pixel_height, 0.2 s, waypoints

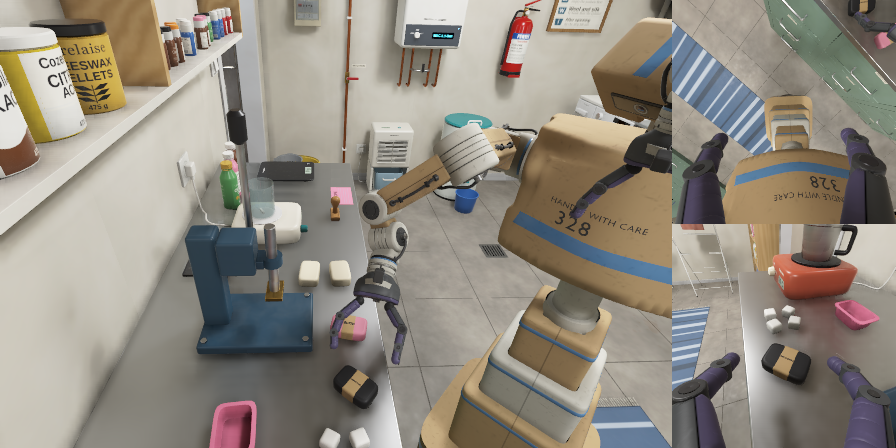R 70 585 460, -23 52 -82, -96 0 27, 102, tips 0 -60 146, 0 59 147. L 462 307 476, -2 100 -6, -73 3 68, 126, tips 0 75 146, 0 -74 147. Camera 663, 1 55 83, 100 -3 0

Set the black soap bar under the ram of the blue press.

R361356063496506501501t500500500i500500500 L630226356500500500500t500500500i500500500
